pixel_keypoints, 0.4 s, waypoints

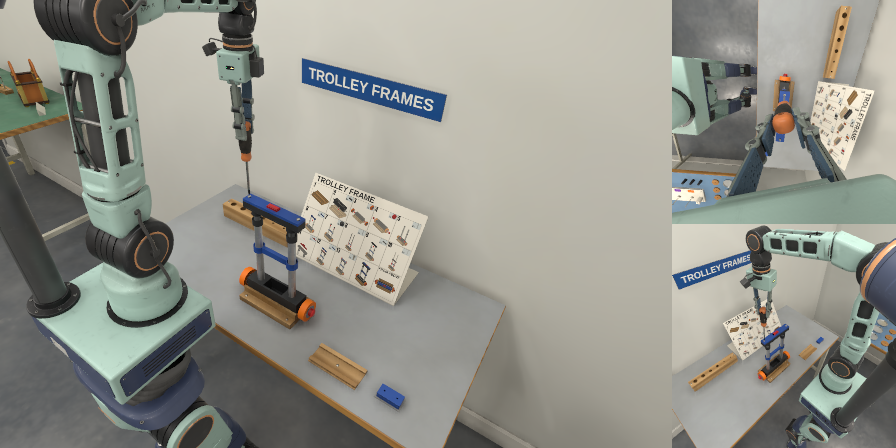R -220 -231 992, -6 80 59, 22 -57 79, 31. Base. Camera 974, 6 -80 -60

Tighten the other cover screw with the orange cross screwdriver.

R404285505407365509409354501 B500500500
